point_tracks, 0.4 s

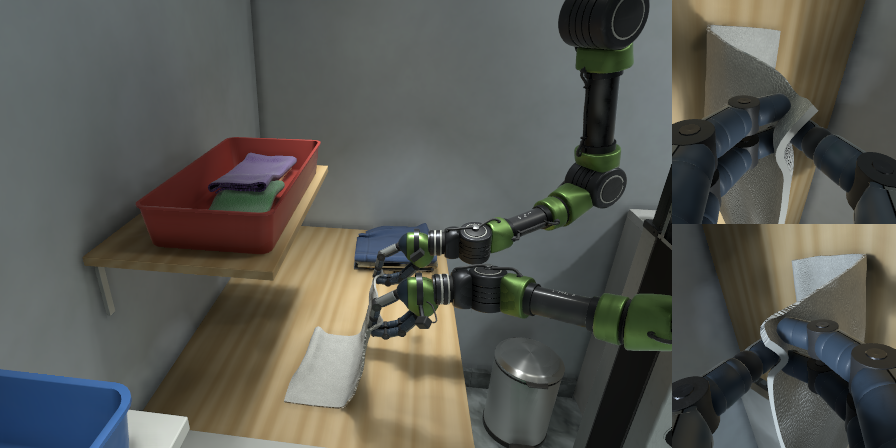R 110 126 1108, -70 59 40, 69 71 15, 0, tips 0 -8 146, 12 5 147, -12 4 147. L 82 210 933, -70 59 39, -70 -66 -27, 0, tips 0 6 145, 12 -5 146, -12 -5 147. Base. Camera 806, 0 -90 -43
0: (417.8, 246.5, 1.060)
1: (377.1, 271.8, 1.106)
2: (382.6, 277.5, 1.109)
3: (0.000, -0.008, 0.146)
4: (0.012, 0.005, 0.147)
5: (-0.012, 0.004, 0.147)
10: (420.3, 293.6, 0.886)
11: (371.7, 321.8, 0.930)
12: (378.3, 327.6, 0.936)
13: (0.000, 0.006, 0.145)
14: (0.012, -0.005, 0.146)
15: (-0.012, -0.005, 0.147)
base: (0.000, 0.000, 0.000)

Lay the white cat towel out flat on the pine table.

0: (435.8, 265.1, 1.074)
1: (395.2, 289.8, 1.120)
2: (400.7, 295.3, 1.123)
3: (0.000, 0.026, 0.123)
4: (0.012, -0.021, 0.131)
5: (-0.012, -0.022, 0.131)
10: (441.9, 315.3, 0.900)
11: (393.5, 342.5, 0.944)
12: (400.0, 348.0, 0.950)
13: (0.000, -0.026, 0.123)
14: (0.012, 0.021, 0.131)
15: (-0.012, 0.021, 0.132)
